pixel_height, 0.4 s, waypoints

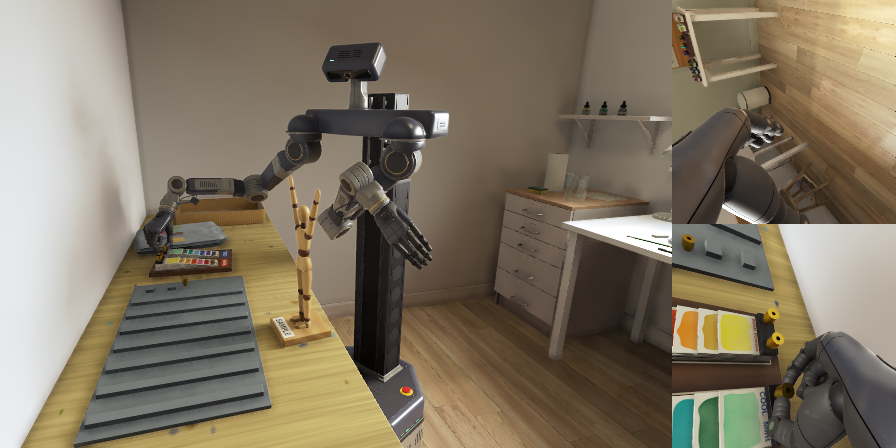R -599 484 1342, 0 100 0, -34 0 -94, 3, tips 18 34 105, 18 61 107, 7 43 73, -10 40 65, -21 39 59. L 204 348 993, 70 65 31, -15 -29 95, 96, tips 15 12 123, 21 -106 124, 4 -106 125, -13 -107 122, -28 -104 102. Base. Camera 533, 0 27 96, 100 -1 0

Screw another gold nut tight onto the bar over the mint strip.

R163249050500509500497t501513494i503486493m500500494r500500494l501501496 L412249186500500500500 B500500500
